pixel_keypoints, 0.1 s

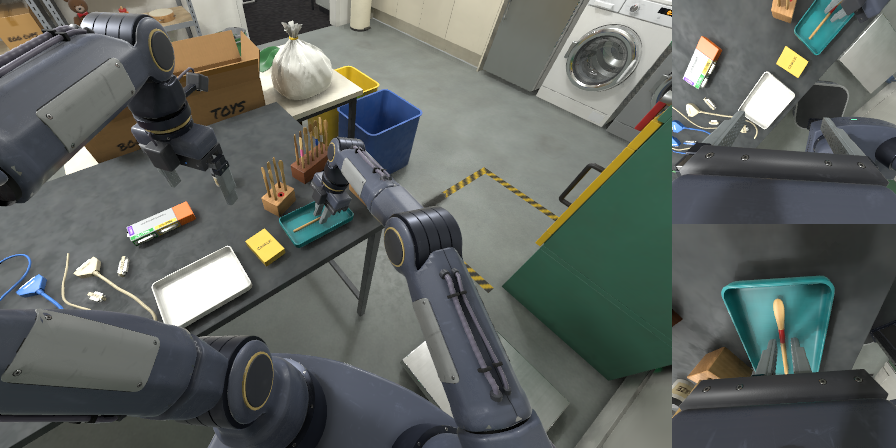R -43 -23 834, -30 61 73, 55 74 -39, 19. L -234 -64 515, 0 61 79, 94 28 -22, 110. Camera 670, 0 -61 -79

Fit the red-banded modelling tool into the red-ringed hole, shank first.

R496443502480480502487495502 L335355500397459500335431500
